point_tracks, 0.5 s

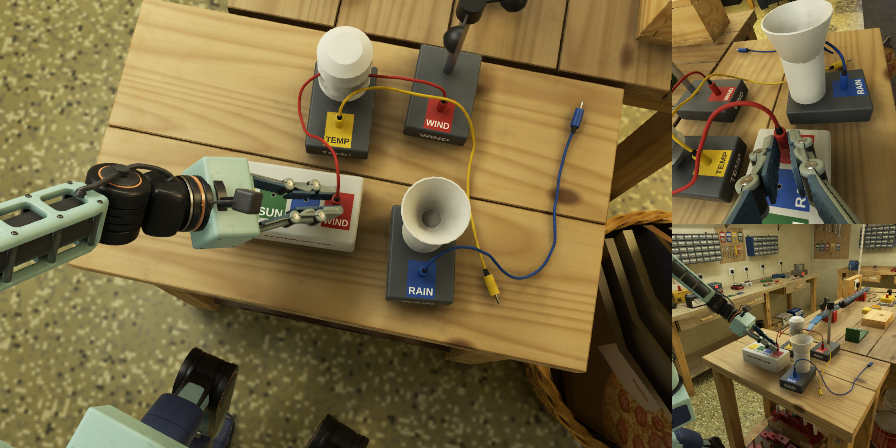R -16 -27 956, 78 -2 63, 18 96 -19, 13. Base. Camera 1025, 0 -21 -98
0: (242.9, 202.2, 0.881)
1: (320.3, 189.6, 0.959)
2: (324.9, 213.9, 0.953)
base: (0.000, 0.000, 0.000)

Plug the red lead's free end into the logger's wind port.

0: (245.7, 204.6, 0.891)
1: (321.6, 197.5, 0.971)
2: (324.4, 212.2, 0.967)
